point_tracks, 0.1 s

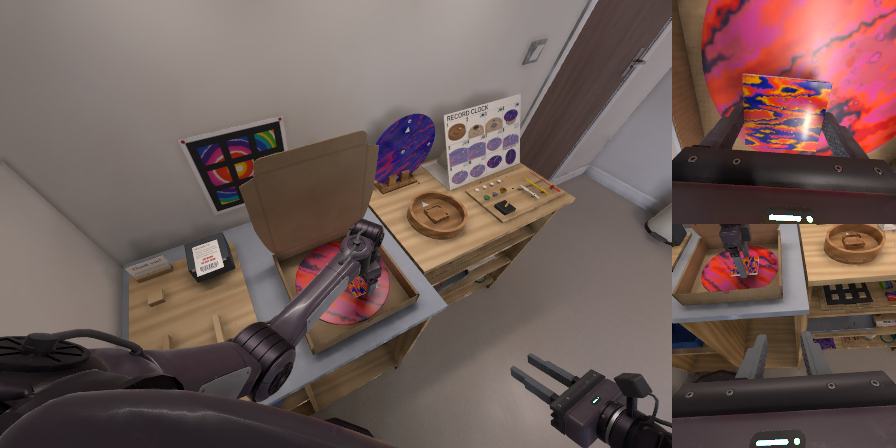R 367 276 524, -38 -17 91, 88 -35 30, 38. L 77 164 825, 0 66 75, -44 -68 59, 89. Base. Head 17 49. Camera 1580, 0 -66 -75
0: (606.2, 418.0, 0.415)
1: (515.6, 374.8, 0.515)
2: (536.0, 359.2, 0.533)
10: (363.6, 254.4, 0.735)
11: (351.8, 263.3, 0.857)
12: (369.8, 291.9, 0.793)
base: (0.000, 0.000, 0.000)
head: (0.301, 0.851)

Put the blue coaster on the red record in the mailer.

0: (606.1, 418.1, 0.414)
1: (515.5, 374.9, 0.515)
2: (535.9, 359.3, 0.532)
10: (362.8, 256.6, 0.742)
11: (352.1, 266.2, 0.861)
12: (368.2, 292.2, 0.803)
